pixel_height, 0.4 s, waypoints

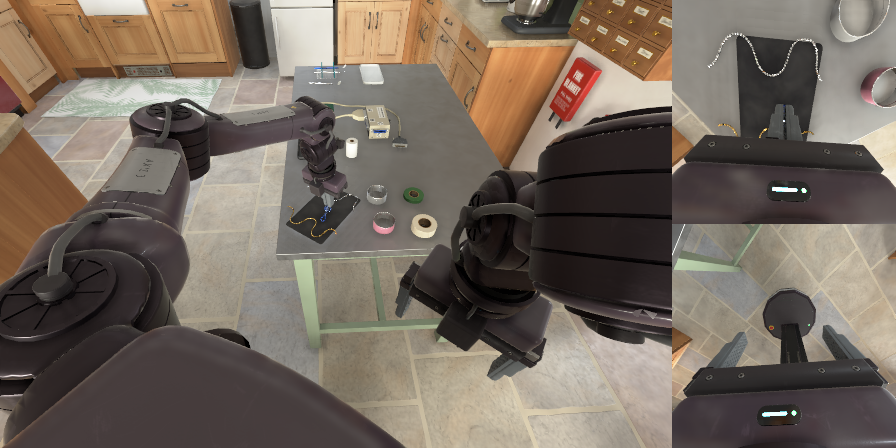R 134 364 135, 0 100 0, 79 0 -61, 110. L -21 608 609, 9 99 14, 82 0 -57, 2. Camera 658, 0 76 65, 100 0 0

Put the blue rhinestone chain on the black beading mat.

R446335294500500500500 L328207021500500500520
